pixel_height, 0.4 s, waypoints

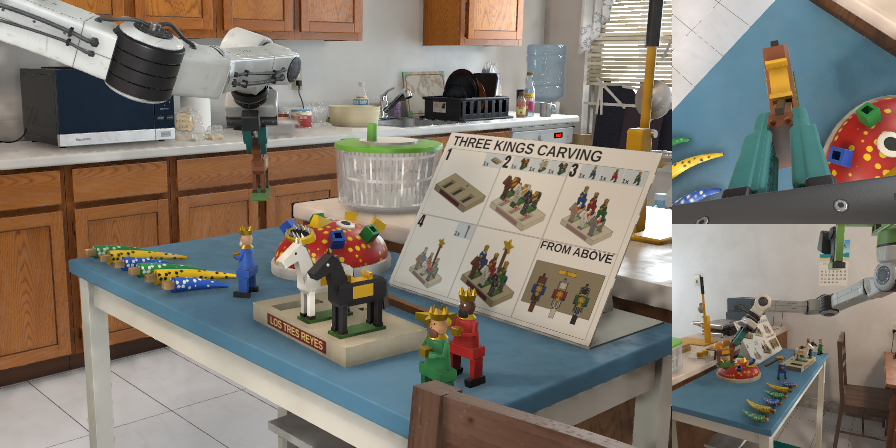R -155 173 1634, 2 79 62, 100 -1 -2, 16. Base. Camera 403, 0 20 98, 100 0 0

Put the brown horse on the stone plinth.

R259141253500538501484 B500500500
